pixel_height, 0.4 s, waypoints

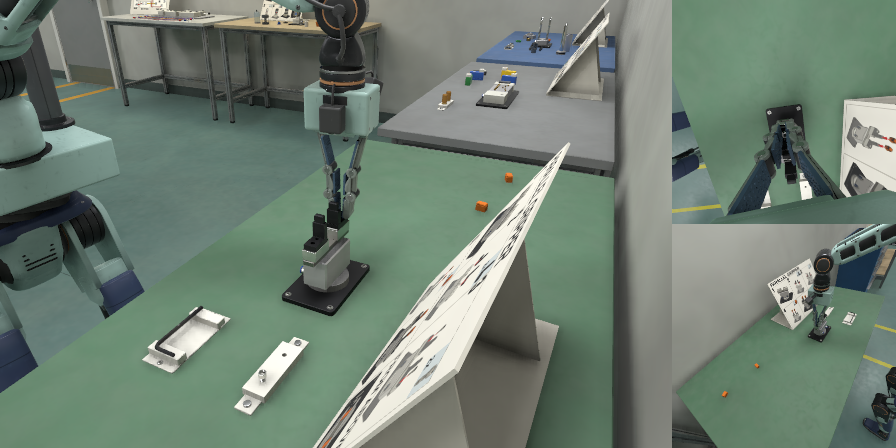R 7 334 681, 0 100 0, 94 0 -34, 9. Base. Camera 455, 0 48 88, 100 0 0

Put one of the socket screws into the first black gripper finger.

R344203122499593500498 B500500500
